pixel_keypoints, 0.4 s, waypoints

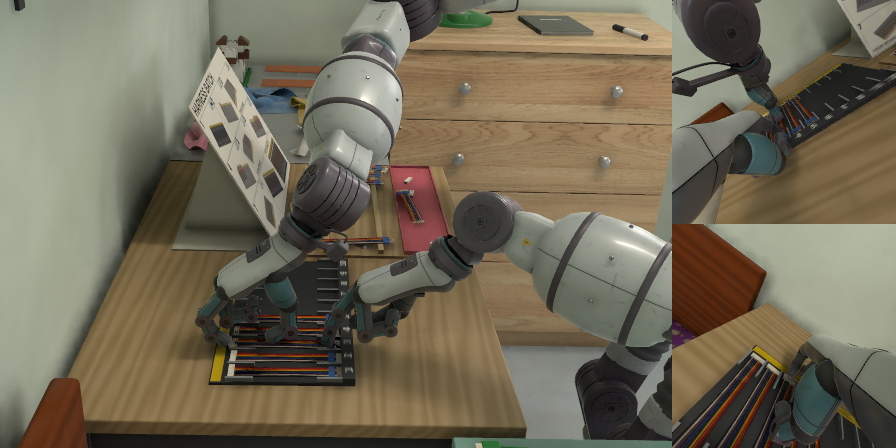R -123 172 1250, -2 91 42, -99 3 -11, 27, tips 24 29 134, 23 99 137, 9 54 85. L 64 179 1233, -10 90 43, 99 8 6, 0, tips 44 -96 117, 40 -134 150, 7 -50 81. Base. Camera 697, 3 -91 -42

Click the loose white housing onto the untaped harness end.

R395568500425671500389679501t500495500i501490496m499500507 L548590506552699504538700504t500500500i497519505m500500500 B500500500
